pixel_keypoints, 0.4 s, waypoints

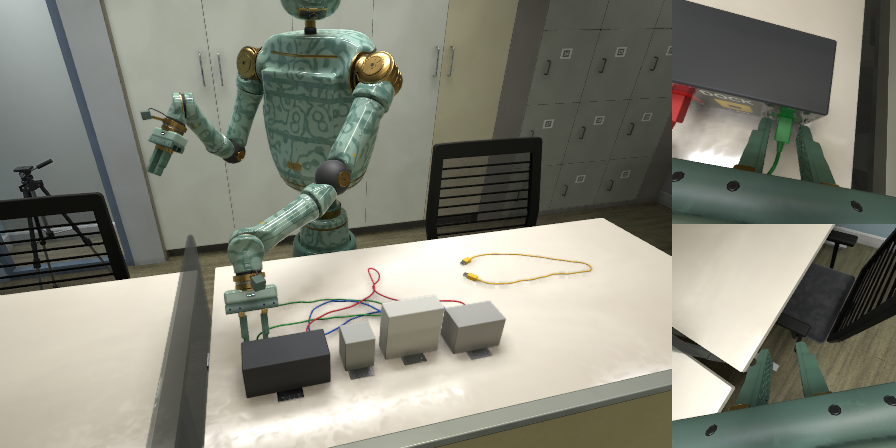R -533 -159 1153, -38 92 -8, -80 -28 52, 27. L -172 259 850, 13 99 -9, -97 11 -20, 29. Base. Camera 685, 0 -88 -48

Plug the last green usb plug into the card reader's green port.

R336363500 L428549521410626528428632507 B500500500
